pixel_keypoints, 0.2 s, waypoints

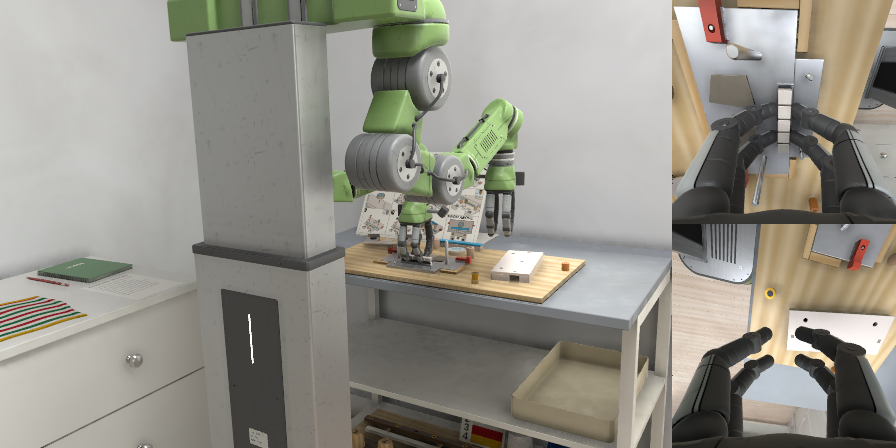R 383 11 1510, 4 98 21, 36 -21 91, 25, tips 18 -20 147, 18 20 146, -18 20 146, -18 -20 146. L 211 83 1689, 5 98 21, -58 20 -79, 11, tips 18 14 147, 18 -14 147, -18 -14 146, -18 14 147. Base. Camera 485, -5 -98 -21

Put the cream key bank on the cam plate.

R663429500661508499663501503t500500500i500500500m500500500r500500500 L578479500575549498583544502t500502500i500498500m500498500r500502500 B500500500
